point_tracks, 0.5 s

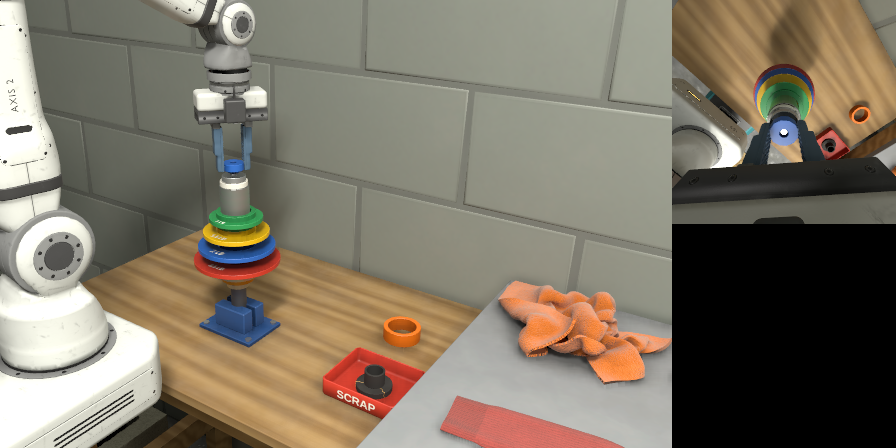R -171 -102 1091, -2 92 38, 94 -11 31, 32. Camera 643, 2 -92 -38
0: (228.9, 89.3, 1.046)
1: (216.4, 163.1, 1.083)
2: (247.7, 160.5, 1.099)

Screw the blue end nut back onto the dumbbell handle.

0: (226.9, 91.5, 1.046)
1: (212.4, 161.6, 1.101)
2: (248.4, 166.1, 1.082)
